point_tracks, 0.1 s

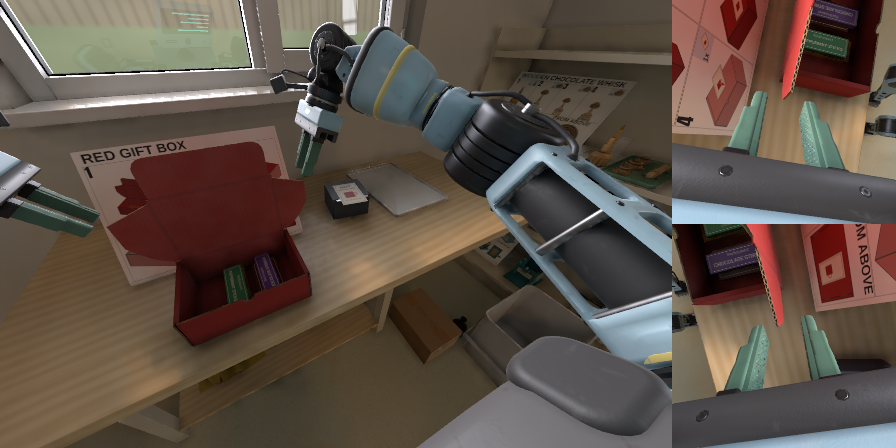R -70 -126 489, -33 83 45, -46 -56 69, 31. L -408 -4 362, 51 47 72, 46 56 -69, 31. Base. Head -25 39. Camera 439, 0 -78 -63
0: (319.8, 107.0, 0.435)
1: (307.5, 169.9, 0.472)
2: (299.0, 160.9, 0.507)
10: (-46.3, 174.0, 0.276)
11: (77.4, 229.6, 0.344)
12: (87.6, 212.1, 0.380)
base: (0.000, 0.000, 0.000)
head: (-0.437, 0.682)

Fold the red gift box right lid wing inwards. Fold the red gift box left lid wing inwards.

0: (314.9, 117.6, 0.443)
1: (303.3, 178.8, 0.479)
2: (295.1, 169.3, 0.514)
10: (-15.9, 182.6, 0.291)
11: (96.6, 234.2, 0.360)
12: (104.7, 217.0, 0.395)
base: (0.000, 0.000, -0.001)
